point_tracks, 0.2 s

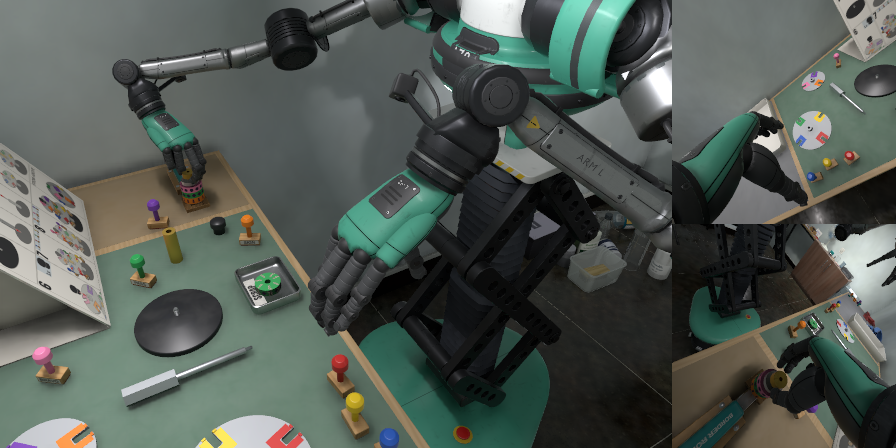R -314 -109 1077, 3 81 59, 79 34 -51, 31, tips 15 24 124, 24 70 125, 6 70 126, -10 40 66, -22 39 60. L 36 66 527, 3 80 61, 89 -30 35, 96, tips 15 12 123, 21 -106 124, 4 -106 125, -12 -107 122, -28 -104 102. Base. Camera 640, -2 -80 -60
0: (175.4, 119.2, 1.006)
1: (179.6, 168.2, 1.090)
2: (195.2, 175.3, 1.064)
3: (0.015, 0.024, 0.124)
4: (0.024, 0.070, 0.125)
5: (0.006, 0.070, 0.126)
6: (-0.010, 0.040, 0.066)
7: (-0.022, 0.039, 0.060)
10: (372.0, 190.4, 0.454)
11: (416.3, 268.4, 0.548)
12: (319.8, 306.6, 0.507)
13: (0.015, 0.012, 0.123)
14: (0.021, -0.106, 0.124)
15: (0.004, -0.106, 0.125)
16: (-0.012, -0.107, 0.122)
17: (-0.028, -0.104, 0.102)
base: (0.000, 0.000, 0.000)

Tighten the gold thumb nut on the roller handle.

0: (175.4, 119.2, 1.006)
1: (179.5, 167.9, 1.091)
2: (195.1, 175.1, 1.065)
4: (0.023, 0.070, 0.125)
6: (-0.010, 0.040, 0.065)
7: (-0.021, 0.039, 0.059)
10: (372.2, 189.2, 0.455)
11: (416.3, 267.4, 0.548)
12: (320.0, 305.5, 0.507)
